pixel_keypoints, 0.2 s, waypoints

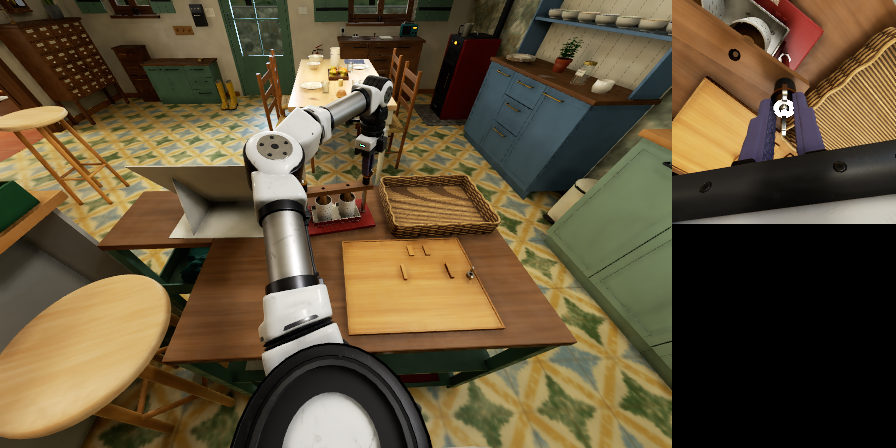R 100 -175 720, 0 69 73, 51 -62 59, 18. Base. Camera 609, 0 -68 -73

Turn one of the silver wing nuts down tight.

R534363499527419510532416489 B500500500
